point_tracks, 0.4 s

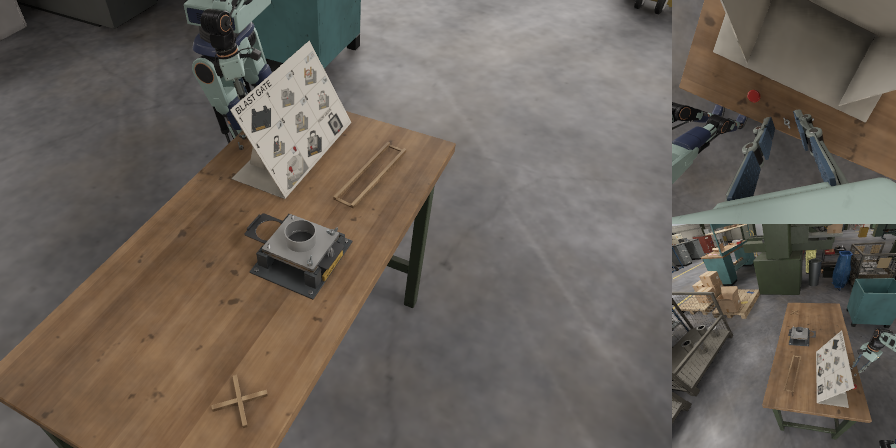R -280 -372 1776, 19 68 71, 19 68 -71, 37. Base. Camera 1140, -1 -69 -72
0: (233.8, 71.1, 1.691)
1: (245.2, 99.7, 1.796)
2: (246.6, 109.3, 1.756)
base: (0.000, 0.000, 0.000)

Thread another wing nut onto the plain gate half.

0: (234.8, 82.0, 1.715)
1: (238.5, 110.5, 1.820)
2: (244.0, 119.7, 1.782)
